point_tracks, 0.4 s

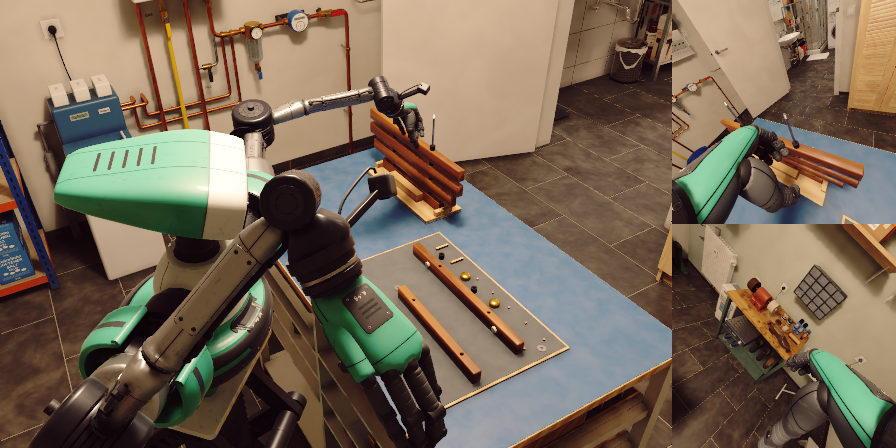R 52 170 620, 4 81 59, 69 40 -60, 96, tips 15 -12 123, 21 106 124, 4 106 125, -13 107 122, -28 104 102. L 224 -235 1714, 37 79 48, -26 58 -77, 43, tips 15 -18 125, 21 -76 126, 4 -76 125, -13 -78 122, -28 -79 109. Base. Camera 1096, -5 -81 -58
0: (388.3, 305.5, 0.550)
1: (346.4, 362.7, 0.655)
2: (433.6, 428.4, 0.585)
3: (0.015, -0.012, 0.123)
4: (0.021, 0.106, 0.124)
5: (0.004, 0.106, 0.125)
6: (-0.013, 0.107, 0.122)
7: (-0.028, 0.104, 0.102)
10: (402.7, 98.5, 1.656)
11: (414.9, 142.9, 1.690)
12: (418.4, 132.0, 1.738)
13: (0.015, -0.018, 0.125)
14: (0.021, -0.076, 0.126)
15: (0.004, -0.076, 0.125)
16: (-0.013, -0.078, 0.122)
17: (-0.028, -0.079, 0.109)
base: (0.000, 0.000, 0.000)

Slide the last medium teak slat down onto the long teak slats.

0: (388.0, 305.6, 0.550)
1: (346.2, 362.8, 0.655)
2: (433.4, 428.5, 0.585)
10: (408.0, 105.4, 1.634)
11: (415.3, 151.2, 1.667)
12: (424.0, 142.8, 1.701)
13: (0.015, -0.024, 0.124)
14: (0.021, -0.071, 0.125)
15: (0.004, -0.073, 0.125)
16: (-0.013, -0.073, 0.122)
17: (-0.028, -0.075, 0.109)
